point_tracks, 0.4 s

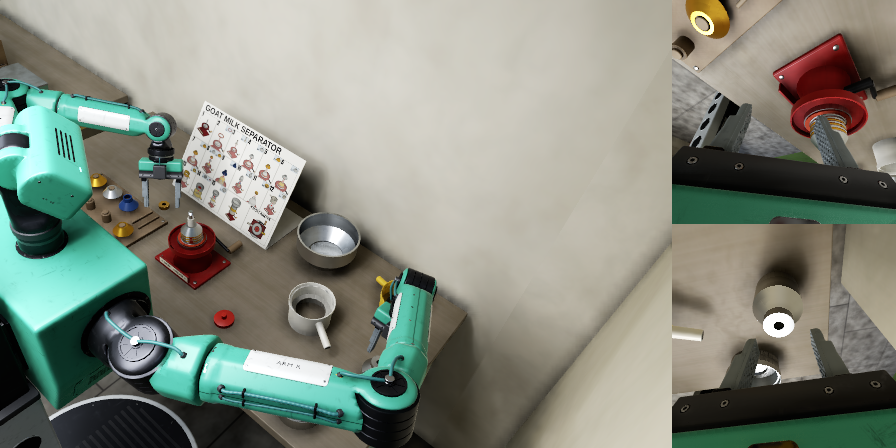R 113 312 1266, -30 83 47, 79 50 -36, 58. L -480 -59 1473, -8 95 31, 98 2 19, 71. Base. Camera 1171, 15 -72 -67
0: (400.7, 316.5, 1.209)
1: (369.3, 344.6, 1.281)
2: (396.3, 363.8, 1.252)
10: (160.4, 158.9, 1.436)
11: (178.2, 202.2, 1.481)
12: (144.0, 201.2, 1.464)
base: (0.000, 0.000, 0.000)

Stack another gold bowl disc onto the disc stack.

0: (400.7, 316.7, 1.210)
1: (369.3, 344.7, 1.281)
2: (396.3, 364.0, 1.252)
10: (127.5, 170.5, 1.473)
11: (145.7, 212.4, 1.519)
12: (111.9, 211.4, 1.502)
